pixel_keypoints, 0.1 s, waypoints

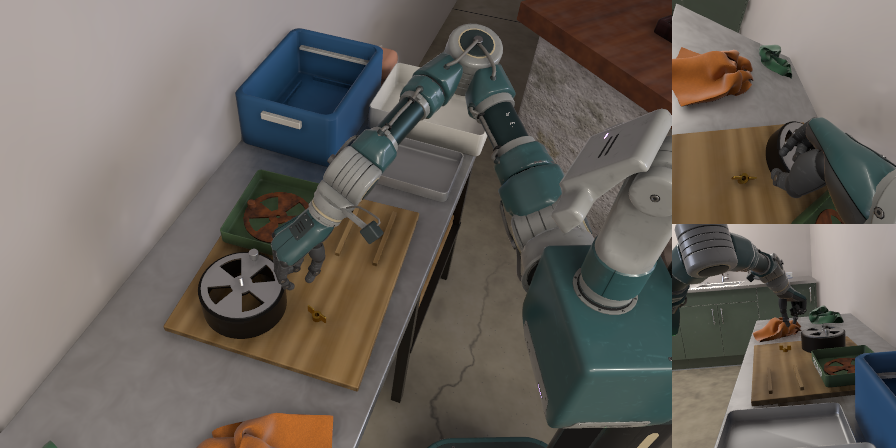R -64 99 1066, -2 68 73, -89 32 -32, 10, tips 16 29 124, 16 65 124, 6 43 73, -10 40 65, -21 39 59. Camera 976, 0 -67 -74

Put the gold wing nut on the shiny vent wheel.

R478548530489607528470617527t499495501i499505501m500500500r500500501l500500501
